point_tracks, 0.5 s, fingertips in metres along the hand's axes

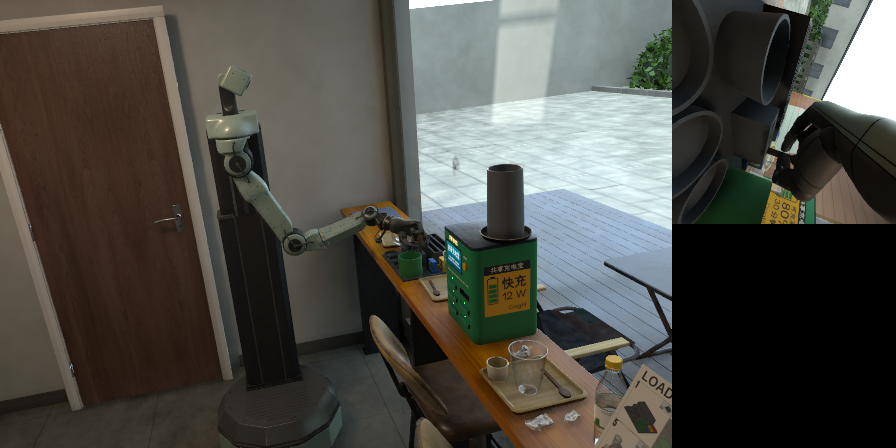R 337 91 2198, 30 60 -74, 95 -22 21, 0, tips 23 42 129, 25 68 131, 8 54 78, -14 51 70. Base. Camera 881, -11 -95 -31
0: (407.4, 227.7, 2.287)
1: (417.1, 246.5, 2.196)
2: (421.8, 245.3, 2.200)
3 thumb: (0.023, 0.042, 0.129)
4 index: (0.025, 0.068, 0.131)
5 middle: (0.008, 0.054, 0.078)
6 ring: (-0.014, 0.051, 0.070)
base: (0.000, 0.000, 0.000)

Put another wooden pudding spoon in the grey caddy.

0: (407.4, 227.7, 2.287)
1: (416.4, 246.7, 2.195)
2: (422.5, 245.1, 2.201)
3 thumb: (0.023, 0.039, 0.129)
4 index: (0.024, 0.074, 0.131)
5 middle: (0.008, 0.053, 0.089)
6 ring: (-0.013, 0.049, 0.080)
